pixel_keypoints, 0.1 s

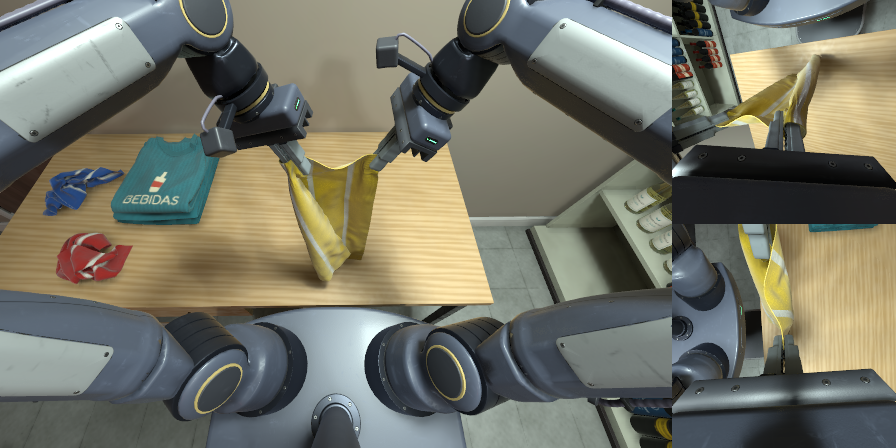R 69 -103 448, -45 45 77, -2 -87 50, 2. L -56 -91 431, 38 46 80, -91 2 42, 2. Base. Head 0 60. Camera 1591, 0 -50 -87

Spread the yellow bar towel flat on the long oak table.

R594316485542409494541398488 L416321499459414497469411502 B500500500 E500500
